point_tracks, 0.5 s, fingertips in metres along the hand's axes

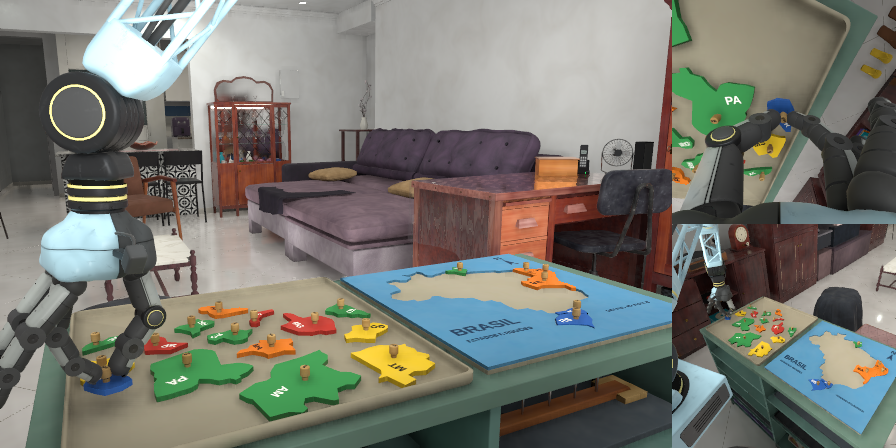R -265 157 602, -3 99 16, -75 8 -65, 6, tips 0 -16 175, 30 112 166, 0 13 177, -30 110 168. Base. Camera 326, -1 -98 -19
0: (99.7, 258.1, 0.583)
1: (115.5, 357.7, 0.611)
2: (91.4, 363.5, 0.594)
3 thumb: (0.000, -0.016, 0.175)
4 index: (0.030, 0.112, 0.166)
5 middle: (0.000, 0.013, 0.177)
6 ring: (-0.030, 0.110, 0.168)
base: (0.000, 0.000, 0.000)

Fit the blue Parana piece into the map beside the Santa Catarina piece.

0: (177.5, 230.9, 0.612)
1: (187.2, 328.2, 0.636)
2: (170.0, 330.0, 0.629)
3 thumb: (0.000, -0.007, 0.171)
4 index: (0.030, 0.097, 0.175)
5 middle: (0.000, -0.002, 0.170)
6 ring: (-0.030, 0.105, 0.172)
base: (0.000, 0.000, -0.001)
